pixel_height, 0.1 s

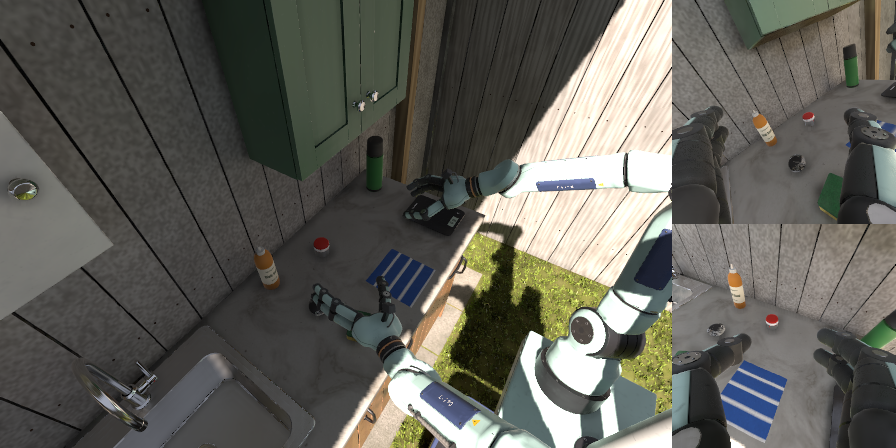R 196 717 781, -81 50 30, 31 -7 95, 85, tips 0 -55 176, 15 53 178, -15 53 178. L -8 715 465, -41 13 90, 88 31 36, 152, tips 0 92 177, 15 -91 178, -15 -91 178. Camera 1030, -5 72 70, 100 7 0

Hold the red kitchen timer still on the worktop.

R409202309499501499501t500500500i500500500m500500500 L350286311500499500500
